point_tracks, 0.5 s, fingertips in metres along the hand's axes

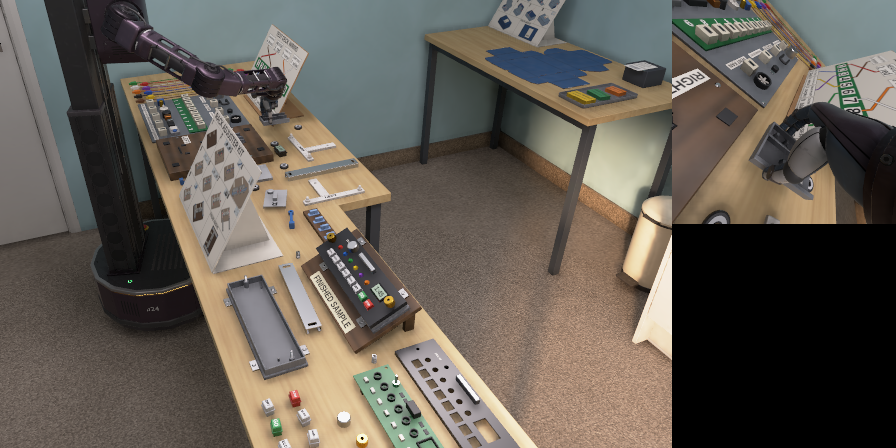R -249 -389 2171, 1 83 55, -36 -52 78, 54, tips 13 7 104, 21 73 105, 6 74 105, -8 34 48, -17 32 45. Base. Camera 1707, 0 -83 -55
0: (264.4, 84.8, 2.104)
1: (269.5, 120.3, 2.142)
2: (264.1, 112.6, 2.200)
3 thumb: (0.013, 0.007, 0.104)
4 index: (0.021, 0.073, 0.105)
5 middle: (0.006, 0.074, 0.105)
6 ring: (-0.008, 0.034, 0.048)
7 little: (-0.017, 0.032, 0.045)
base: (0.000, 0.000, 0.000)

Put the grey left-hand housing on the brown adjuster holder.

0: (263.8, 70.4, 2.076)
1: (268.3, 105.8, 2.120)
2: (263.9, 99.9, 2.166)
3 thumb: (0.015, 0.040, 0.097)
4 index: (0.019, 0.055, 0.103)
5 middle: (0.005, 0.055, 0.101)
7 little: (-0.017, 0.032, 0.046)
